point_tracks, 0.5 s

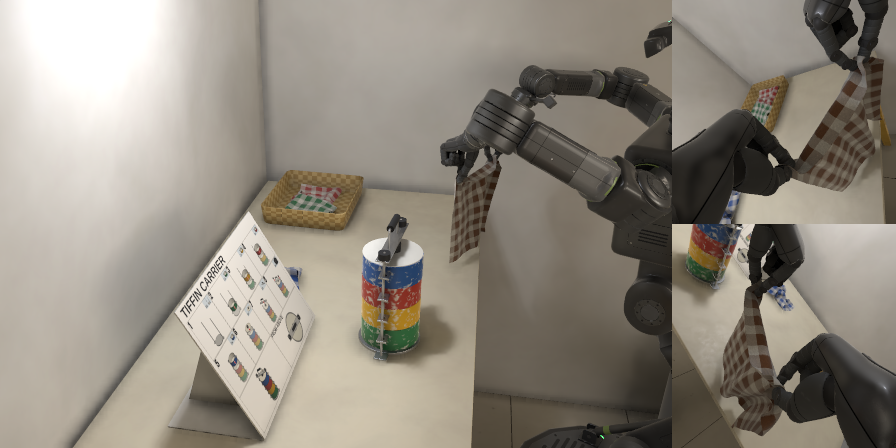R 415 -179 1908, -5 91 42, -96 8 -28, 0, tips 16 41 123, 19 55 124, 7 45 62, -10 43 56, -22 41 51. L 308 -117 1784, -4 86 52, 41 48 -77, 0, tips 9 -41 124, 18 -48 125, 6 -45 63, -10 -43 56, -22 -42 51. Base. Camera 954, 0 -90 -44
0: (498.6, 111.3, 1.857)
1: (495.2, 155.2, 1.911)
2: (488.4, 155.6, 1.905)
3: (0.016, 0.041, 0.123)
4: (0.019, 0.055, 0.124)
5: (0.007, 0.045, 0.062)
6: (-0.010, 0.043, 0.056)
7: (-0.022, 0.041, 0.051)
10: (465.7, 130.8, 1.723)
11: (461.6, 177.3, 1.777)
12: (457.2, 173.8, 1.792)
13: (0.009, -0.041, 0.124)
14: (0.018, -0.048, 0.125)
15: (0.006, -0.045, 0.063)
16: (-0.010, -0.043, 0.056)
17: (-0.022, -0.042, 0.051)
base: (0.000, 0.000, 0.000)

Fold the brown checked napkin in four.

0: (488.3, 121.8, 1.887)
1: (485.2, 164.7, 1.941)
2: (478.6, 165.1, 1.935)
3: (0.017, 0.056, 0.116)
4: (0.020, 0.039, 0.117)
10: (454.9, 141.7, 1.751)
11: (451.2, 187.2, 1.805)
12: (447.0, 183.7, 1.821)
13: (0.017, -0.062, 0.114)
14: (0.021, -0.027, 0.114)
16: (-0.011, -0.043, 0.056)
17: (-0.021, -0.041, 0.052)
